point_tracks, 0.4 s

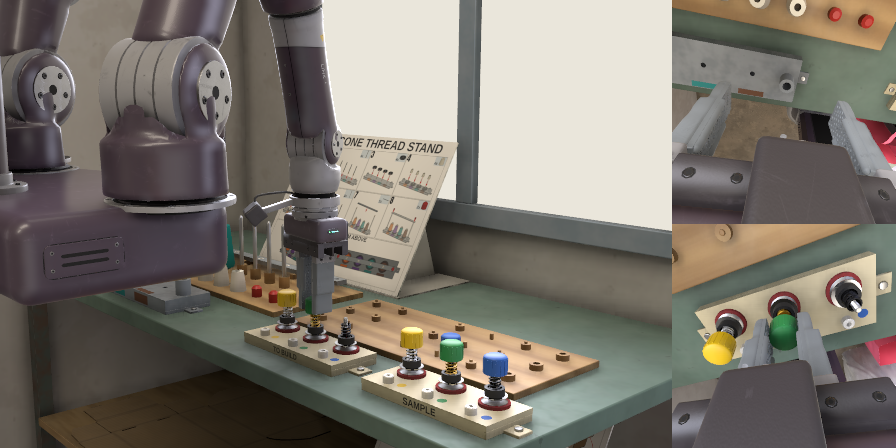R -29 110 1210, 0 99 17, 54 14 -83, 26. L -231 -52 1459, 0 99 17, 64 12 -75, 94. Base. Camera 385, -1 -99 -17
0: (313.9, 216.7, 1.190)
1: (305.9, 297.4, 1.229)
2: (322.8, 304.4, 1.191)
10: (196.6, 121.1, 1.439)
11: (217.1, 195.7, 1.416)
12: (181.7, 189.1, 1.502)
base: (0.000, 0.000, 0.000)

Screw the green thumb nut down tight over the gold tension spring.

0: (314.3, 216.4, 1.190)
1: (317.3, 299.0, 1.219)
2: (311.2, 302.3, 1.200)
10: (196.7, 121.1, 1.438)
11: (217.0, 195.7, 1.415)
12: (181.7, 189.0, 1.501)
